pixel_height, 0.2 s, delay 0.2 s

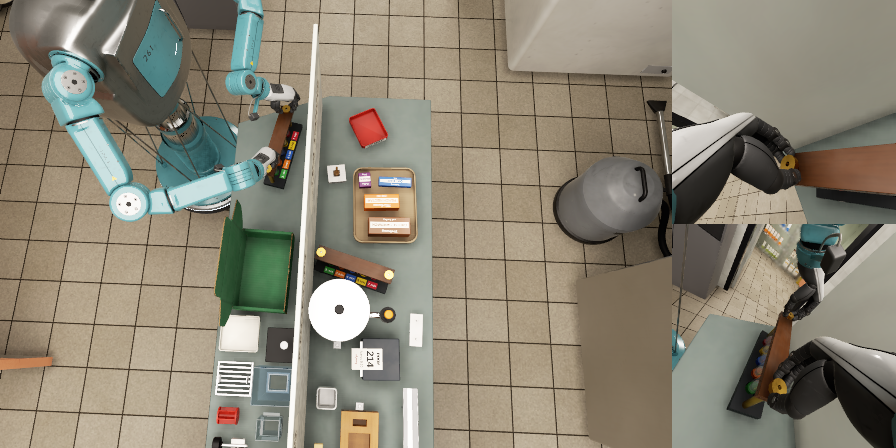R -213 1365 525, 0 100 0, 51 0 86, 18, tips 15 30 124, 24 64 126, 6 63 125. L -160 1365 729, 0 100 0, -93 0 -36, 18, tips 16 -30 124, 24 -63 126, 6 -64 125. Base. Camera 1504, 0 97 25, 100 0 0

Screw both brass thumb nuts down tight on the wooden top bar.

R266167139500564500485t502513496i498492498m500494498 L285108140499567501485t501489497i499506499m500507497 B500500500
